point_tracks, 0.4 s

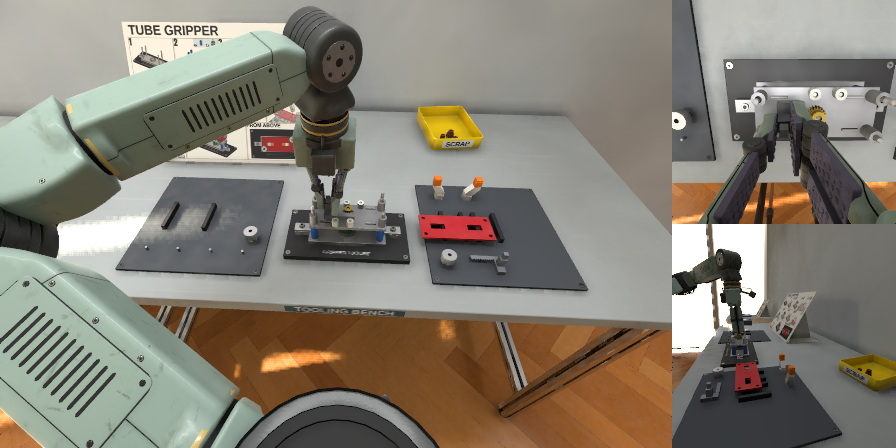R -14 -42 541, 1 61 79, 100 4 -4, 11. Base. Camera 1319, 0 -68 -73
0: (324.7, 141.7, 0.446)
1: (318.1, 198.1, 0.542)
2: (336.2, 198.8, 0.540)
base: (0.000, 0.000, 0.000)

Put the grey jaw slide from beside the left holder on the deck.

0: (325.2, 144.0, 0.449)
1: (319.4, 200.0, 0.544)
2: (335.2, 200.7, 0.543)
